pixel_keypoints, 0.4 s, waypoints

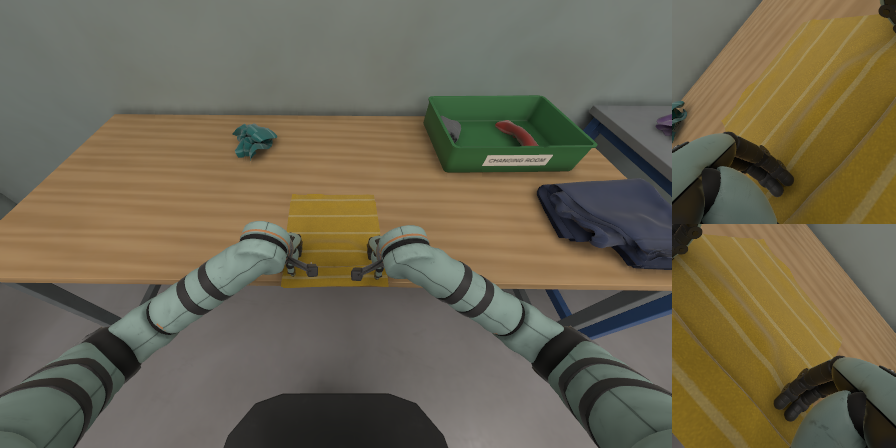R 91 97 594, 1 69 73, -9 -72 68, 40, tips 13 13 104, 18 66 105, 3 66 105. L -97 90 597, -1 69 73, -9 72 -68, 41, tips 13 -13 105, 17 -66 105, 3 -66 105. Base. Head 0 43. Camera 542, 0 -62 -78

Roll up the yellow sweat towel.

R544509501540579496535543504t500500500i500500500m500500500 L461493443464563457471525463t500504500i500496500m500496500 B500500500
